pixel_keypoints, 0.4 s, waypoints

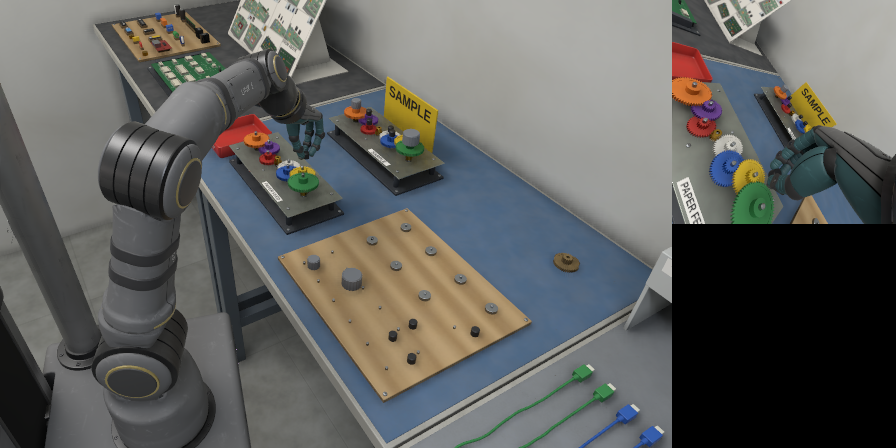R -56 -134 1031, -1 78 63, 66 -47 59, 5, tips 13 29 105, 20 46 105, 5 48 105. Base. Camera 669, 1 -77 -64

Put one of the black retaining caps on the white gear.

R448305563448392561454386557t501508498i499495498m500497498 B500500500
